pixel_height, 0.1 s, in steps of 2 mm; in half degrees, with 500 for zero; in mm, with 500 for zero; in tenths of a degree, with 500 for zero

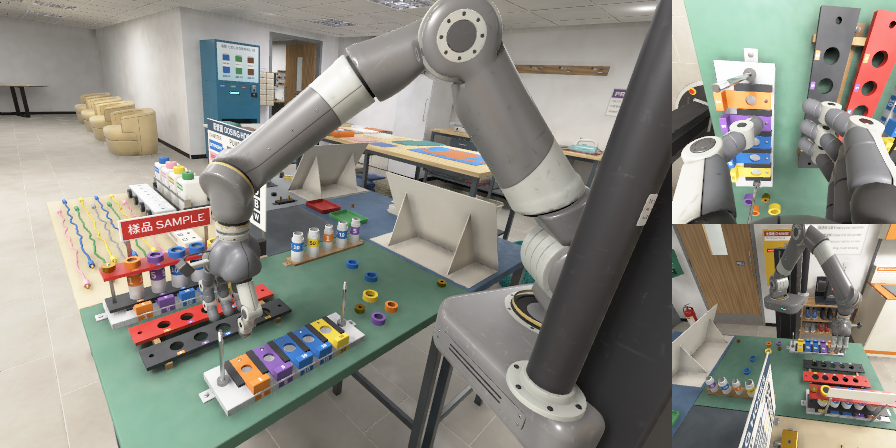R -166 441 582, -1 100 2, -66 -2 75, 50, tips 0 -41 176, 30 32 178, 0 32 178, -30 33 178. Base. Camera 1347, 3 37 93, 100 -8 0

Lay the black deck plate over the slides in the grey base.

R230307454500500500497t500503499i500497499m500497499r500497499 B500500500
